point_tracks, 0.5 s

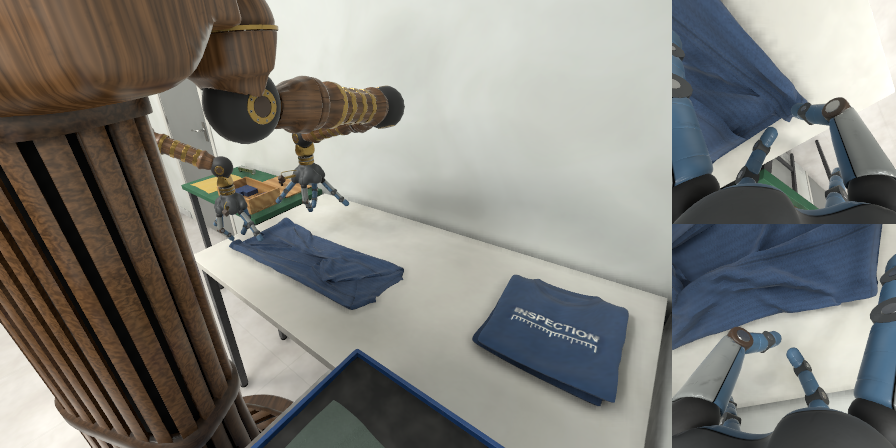R -98 -74 1353, 8 88 47, 25 -47 85, 18, tips 0 -19 179, 146 0 158, 0 19 179, -145 0 159. L -406 40 1369, 7 89 45, -59 40 -70, 36, tips 0 28 179, 146 0 158, 0 -28 179, -140 0 163. Base. Camera 694, -8 -88 -47
0: (307.5, 176.8, 1.297)
1: (309.5, 206.7, 1.337)
2: (312.5, 202.8, 1.369)
3: (0.000, -0.019, 0.179)
4: (0.146, 0.000, 0.158)
5: (0.000, 0.019, 0.179)
6: (-0.145, 0.000, 0.159)
10: (230.1, 206.1, 1.315)
11: (230.8, 235.6, 1.349)
12: (241.7, 229.9, 1.389)
13: (0.000, 0.028, 0.179)
14: (0.146, 0.000, 0.158)
15: (0.000, -0.028, 0.179)
16: (-0.140, 0.000, 0.163)
base: (0.000, 0.000, 0.000)

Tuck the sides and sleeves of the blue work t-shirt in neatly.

0: (307.5, 176.8, 1.297)
1: (309.6, 206.7, 1.337)
2: (312.6, 202.7, 1.370)
3: (0.000, -0.019, 0.178)
5: (0.001, 0.019, 0.179)
6: (-0.147, 0.000, 0.157)
10: (231.8, 212.9, 1.330)
11: (232.3, 241.9, 1.364)
12: (243.2, 236.1, 1.404)
14: (0.146, 0.000, 0.157)
16: (-0.146, 0.000, 0.157)
